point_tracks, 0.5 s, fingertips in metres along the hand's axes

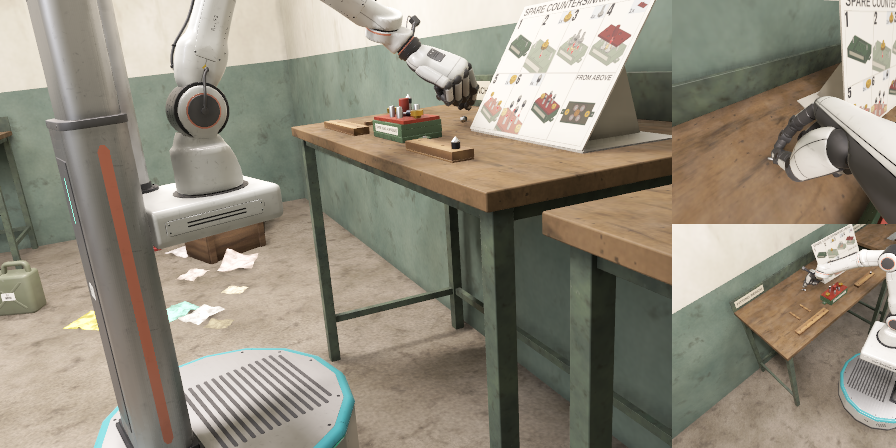R 324 -310 1498, 35 70 62, 78 14 -61, 0, tips 32 69 172, 32 85 176, 8 57 91, -14 53 84, -31 54 77. Base. Camera 1058, -11 -95 -28
0: (447.5, 65.8, 1.423)
1: (454.5, 105.4, 1.504)
2: (461.5, 105.5, 1.492)
3 thumb: (0.032, 0.069, 0.172)
4 index: (0.032, 0.085, 0.176)
5 middle: (0.008, 0.057, 0.091)
6 ring: (-0.014, 0.053, 0.084)
7 little: (-0.031, 0.054, 0.077)
base: (0.000, 0.000, 0.000)

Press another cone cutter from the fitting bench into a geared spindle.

0: (454.9, 56.5, 1.453)
1: (456.4, 102.6, 1.507)
2: (463.4, 102.4, 1.495)
3 thumb: (0.032, 0.074, 0.169)
4 index: (0.032, 0.082, 0.175)
5 middle: (0.007, 0.057, 0.091)
6 ring: (-0.015, 0.054, 0.083)
7 little: (-0.030, 0.054, 0.078)
